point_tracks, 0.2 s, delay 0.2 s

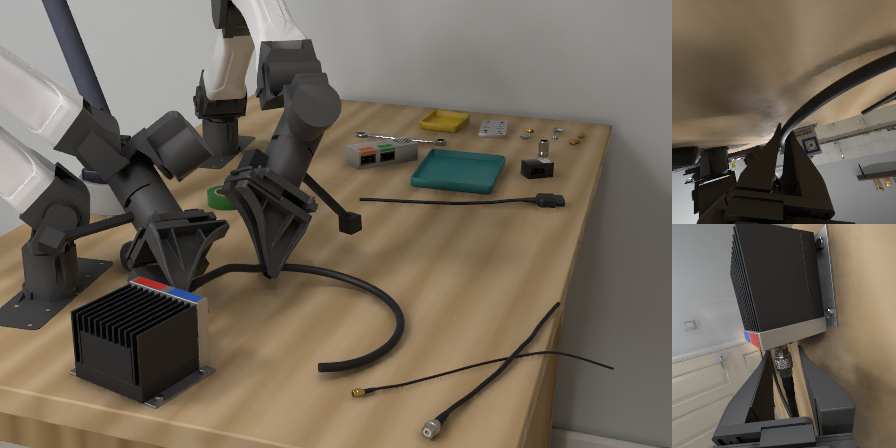R -177 80 1064, 53 71 -46, -44 69 57, 36. L -76 54 1194, -37 86 -34, 57 -7 -82, 9. Camera 510, 1 -93 -36
0: (122.4, 218.2, 1.119)
1: (179.7, 280.7, 1.048)
2: (161.5, 314.6, 1.080)
10: (309.8, 182.8, 1.234)
11: (278.2, 267.1, 1.182)
12: (265.7, 268.0, 1.206)

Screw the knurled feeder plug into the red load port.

0: (123.4, 213.2, 1.115)
1: (178.7, 281.8, 1.048)
2: (157.8, 313.2, 1.080)
10: (309.8, 182.9, 1.235)
11: (277.4, 267.3, 1.184)
12: (266.5, 268.1, 1.204)
